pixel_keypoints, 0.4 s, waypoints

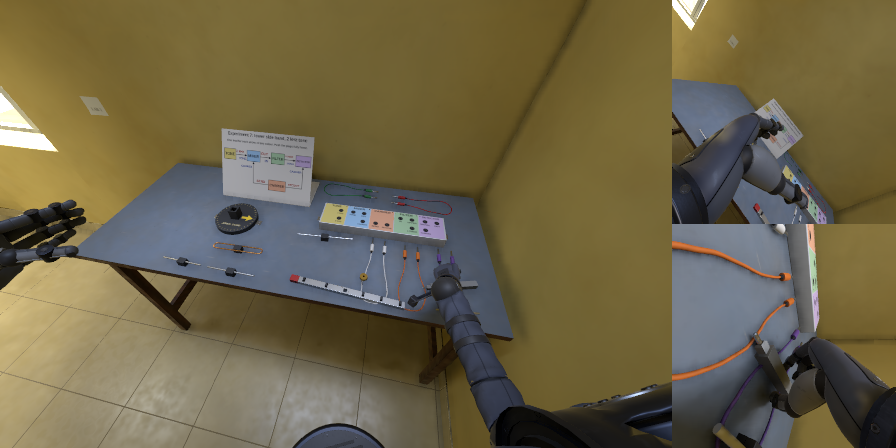R 386 208 833, 61 52 59, -6 -71 70, 21, tips 15 21 124, 15 72 125, 7 43 74, -10 40 66, -21 39 59. L -395 6 364, 79 -35 50, 61 54 -59, 96, tips 15 12 123, 21 -106 124, 4 -106 125, -13 -107 122, -28 -104 102. Base. Head -12 45. Camera 755, 0 -70 -71

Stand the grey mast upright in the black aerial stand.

R600569500614597504612585496t500504500i500495500m500500500r500500501l500500500 L121557500
